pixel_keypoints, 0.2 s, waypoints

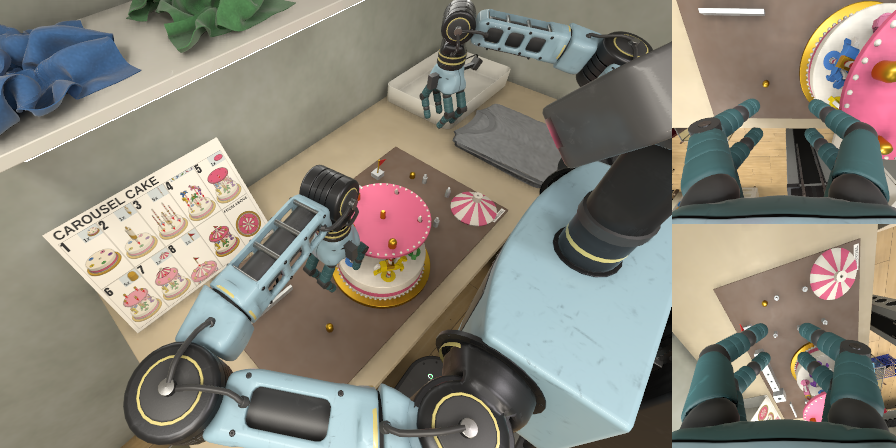R 260 -270 885, 6 61 79, 48 68 -56, 31, tips 18 -24 131, 19 24 131, -19 24 131, -19 -24 131. L 3 89 690, 6 61 79, 71 -58 40, 50, tips 19 33 131, 19 -33 131, -19 -33 131, -19 33 131. Base. Camera 1664, -6 -61 -79

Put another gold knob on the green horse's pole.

R611269500595329502610346498t500500500i500500500m500500500r500500500 L492568541510595535483632533t500500500i500500500m500500500r500500500 B500500500
